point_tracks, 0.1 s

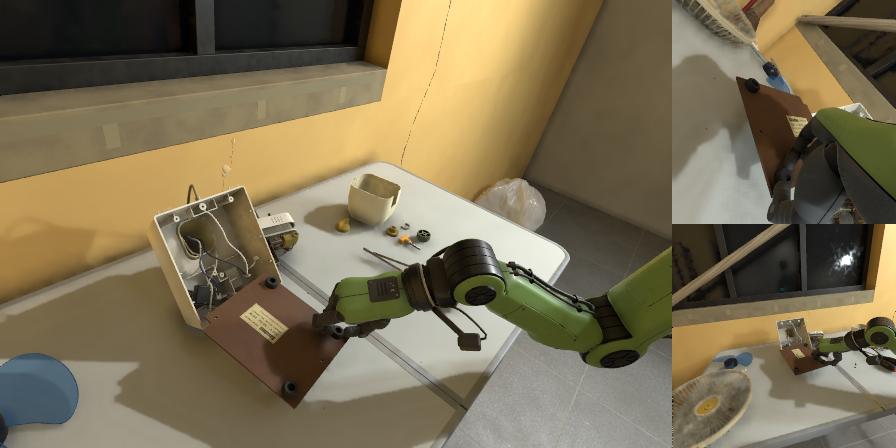R -2 163 598, -45 57 68, -89 -22 -41, 8, tips 18 31 107, 18 62 109, 6 45 63, -10 43 56. Camera 1211, 15 -82 -55
0: (375.4, 295.8, 0.516)
1: (341.9, 332.2, 0.603)
2: (325.6, 330.3, 0.592)
3: (0.018, 0.031, 0.107)
4: (0.018, 0.062, 0.109)
5: (0.006, 0.045, 0.063)
6: (-0.010, 0.043, 0.056)

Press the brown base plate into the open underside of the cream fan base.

0: (383.9, 292.9, 0.513)
1: (350.4, 336.4, 0.594)
2: (338.3, 334.2, 0.587)
3: (0.019, 0.044, 0.100)
4: (0.021, 0.045, 0.099)
6: (-0.010, 0.042, 0.056)
